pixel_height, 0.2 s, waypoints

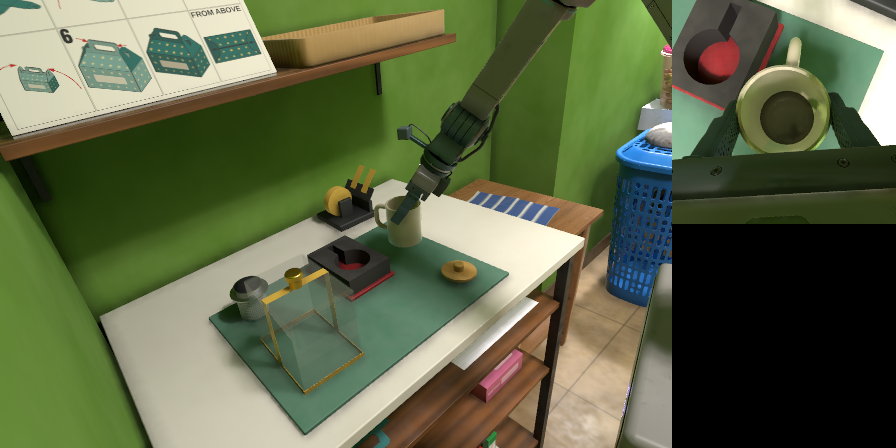R 90 410 798, -52 82 22, 40 0 92, 76. Camera 543, -6 47 88, 99 14 0

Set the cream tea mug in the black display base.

R381207153500513500487
